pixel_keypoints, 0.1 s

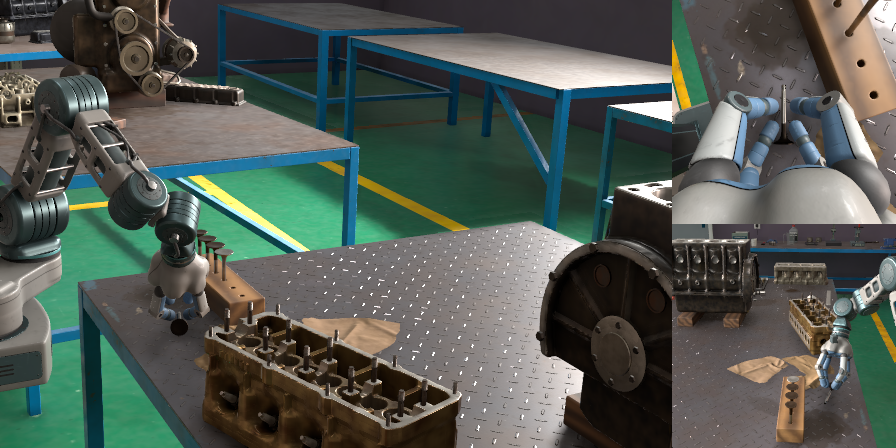R -293 151 1835, -12 61 78, 78 55 -31, 27, tips 0 -23 158, 24 0 158, 0 23 158, -24 0 157. Camera 1501, 4 -95 -30

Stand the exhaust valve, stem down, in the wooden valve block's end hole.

R343568502333611502354635501t500500500i500500500m500500500r500500500
